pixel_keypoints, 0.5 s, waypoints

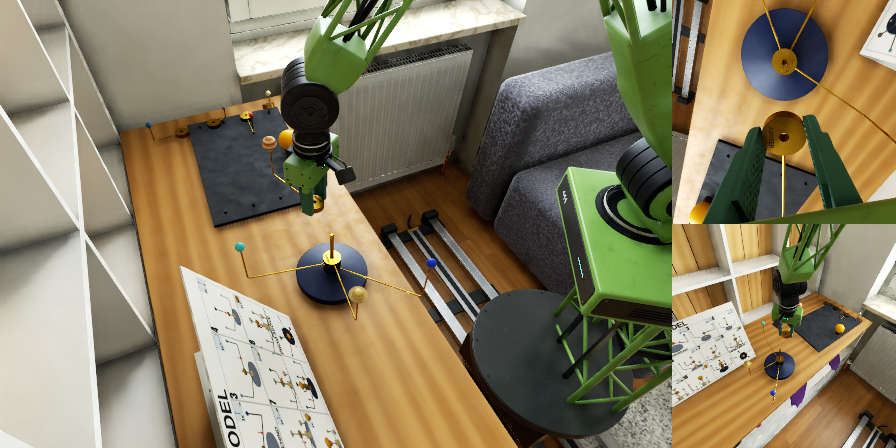R -42 -36 831, -1 66 75, -49 66 -58, 36. Base. Camera 786, 1 -66 -75

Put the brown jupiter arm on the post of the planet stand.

R491415475494481465489492490 B500500500
